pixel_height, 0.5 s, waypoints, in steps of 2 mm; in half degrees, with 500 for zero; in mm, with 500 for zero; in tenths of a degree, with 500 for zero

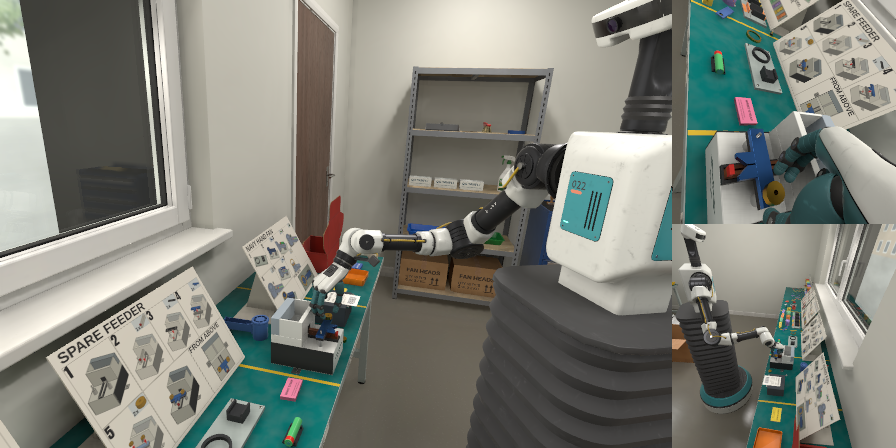R 1 540 965, 0 100 0, -80 0 -61, 34, tips 15 22 124, 24 71 125, 7 71 125, -10 40 65, -22 39 59. Base. Camera 1424, 1 27 96, 100 -4 0

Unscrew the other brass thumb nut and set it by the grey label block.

R328311442500602501500t500500500i500501500m500500500r500500500l500500500 B500500500
